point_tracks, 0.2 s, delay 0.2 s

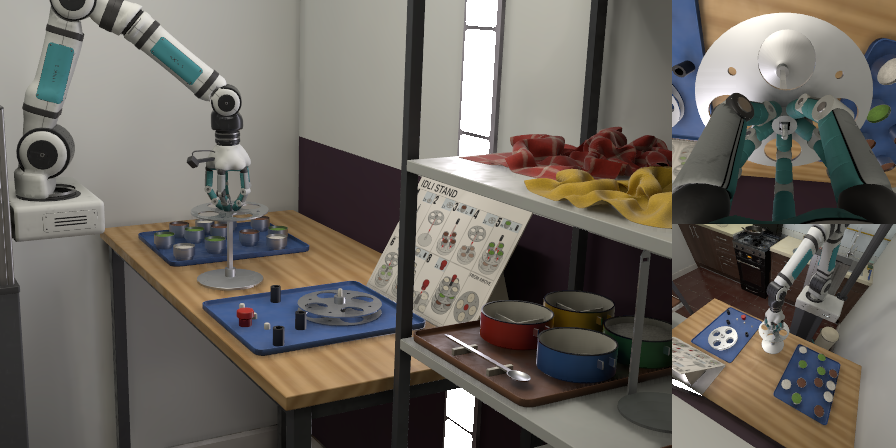R -257 -48 2298, 0 96 28, 26 -27 93, 21, tips 0 -18 146, 17 -6 146, 11 15 147, -11 15 147, -17 -6 146. Base. Camera 707, 2 -97 -24
0: (227.2, 154.4, 2.265)
1: (225.6, 205.1, 2.280)
2: (231.8, 200.9, 2.317)
3: (0.000, -0.018, 0.146)
4: (0.017, -0.006, 0.146)
5: (0.011, 0.015, 0.147)
6: (-0.011, 0.015, 0.147)
7: (-0.017, -0.006, 0.146)
base: (0.000, 0.000, 0.000)

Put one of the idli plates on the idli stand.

0: (222.8, 167.6, 2.246)
1: (226.3, 215.2, 2.291)
2: (230.3, 210.1, 2.313)
3: (0.000, -0.012, 0.143)
4: (0.010, -0.001, 0.142)
5: (0.007, 0.008, 0.143)
6: (-0.006, 0.009, 0.143)
7: (-0.008, -0.005, 0.142)
